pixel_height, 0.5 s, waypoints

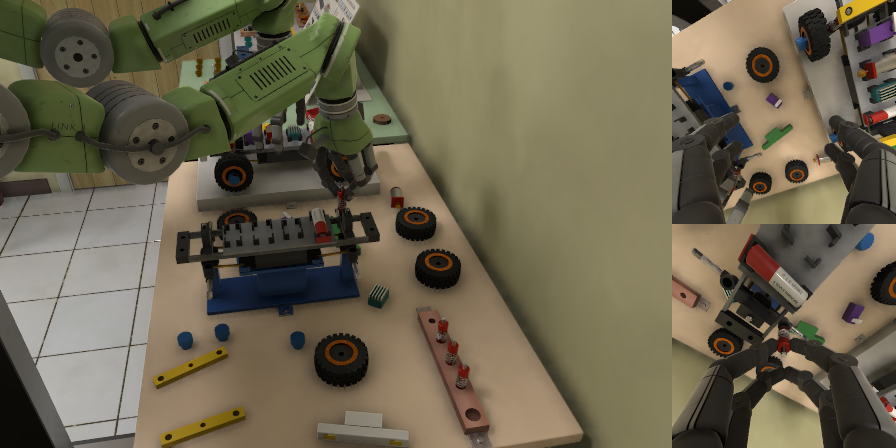R 20 501 816, 11 98 14, -79 0 62, 9, tips 19 -12 146, 18 13 146, -18 6 145, -18 -5 145. L -102 459 937, 0 100 0, 27 0 96, 100, tips 18 58 147, 18 -58 147, -18 -58 147, -18 58 147. Base. Camera 670, 0 58 81, 100 0 0

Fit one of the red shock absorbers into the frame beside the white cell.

R348186166500500500491t500516492i500475488m500479488r500522488 L280130211500500500501t500500500i500500500m500500500r500500500 B500500500
